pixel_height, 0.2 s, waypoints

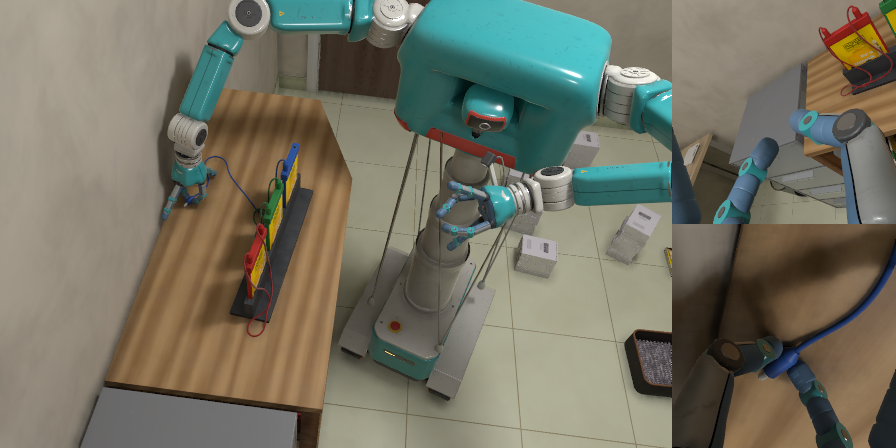R -295 1183 1020, -9 99 -6, 87 5 -50, 10, tips 0 -11 124, 96 0 108, 0 13 123, -96 0 108. L 256 870 720, -95 21 -23, -24 0 97, 16, tips 0 15 123, 96 0 108, 0 -15 123, -96 0 108. Base. Camera 1196, 5 78 63, 100 -6 0

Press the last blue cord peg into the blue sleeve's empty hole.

R189197008501500500490t500511492i498500502m500485490r504500503 L443219325500500500500t500500500i499500500m500500500r500500500 B500500500
